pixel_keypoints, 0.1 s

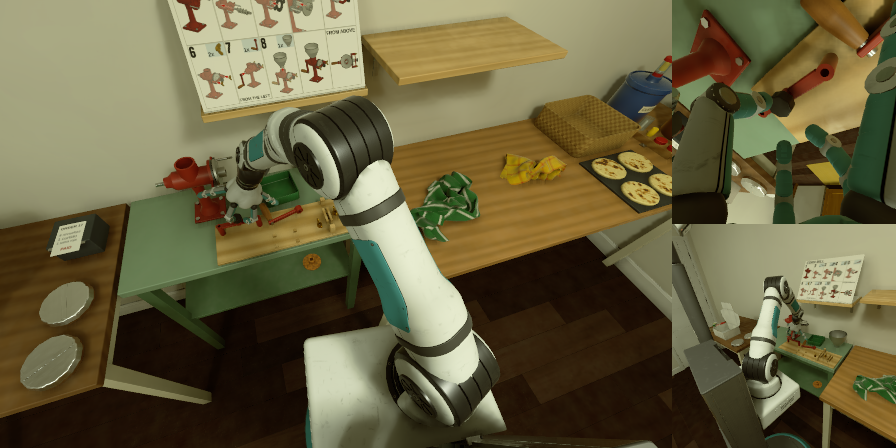R -301 -40 875, -40 49 77, 16 87 -47, 48, tips 0 -32 147, 113 -36 129, 19 26 147, -19 26 147, -112 -36 130. Base. Head -9 54. Camera 789, 0 -59 -81

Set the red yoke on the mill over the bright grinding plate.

R409447504403469501403493506t500500500i499500500m500500500r500500500l500500500
